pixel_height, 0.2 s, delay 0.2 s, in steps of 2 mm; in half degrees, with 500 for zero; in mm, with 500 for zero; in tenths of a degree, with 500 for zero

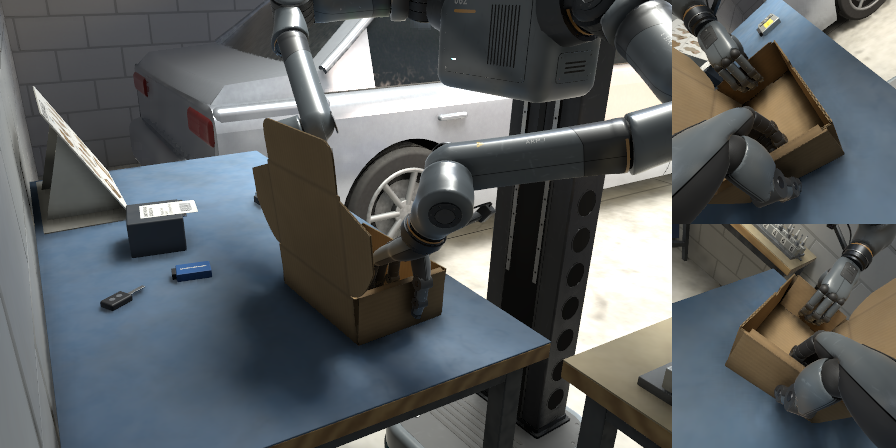R -29 464 1005, -1 100 3, 51 3 -86, 4, tips 17 45 121, 25 65 123, 6 65 124, -14 66 120. L 103 467 808, 6 99 -9, 62 -11 -78, 32, tips 17 -23 124, 26 -70 124, 6 -73 125, -15 -74 121. Base. Camera 1306, 0 38 93, 100 1 0

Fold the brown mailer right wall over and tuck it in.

R322252418501501500497t503519491i499492498m500489496r500494498 L400304420492502518494t499494500i500499500m500501499r500502500 B500500500
